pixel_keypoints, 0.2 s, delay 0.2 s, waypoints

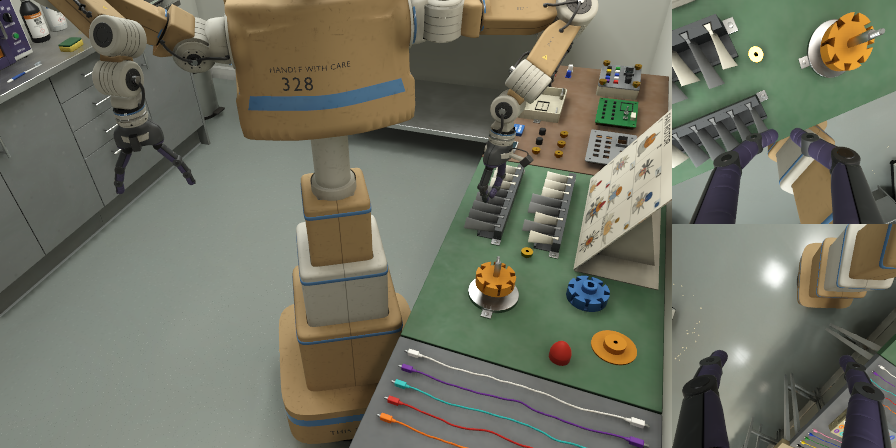R -378 -85 1163, 8 77 63, 99 -13 3, 126, tips 0 -74 146, 0 74 147. L 387 -74 1403, -3 83 55, -69 38 -62, 13, tips 0 16 146, 0 -14 147. Base. Camera 1809, -8 -77 -63

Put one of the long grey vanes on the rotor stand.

R302364500285446500354432500 L669384576659450565664442571t500500500i500500500 B500500499
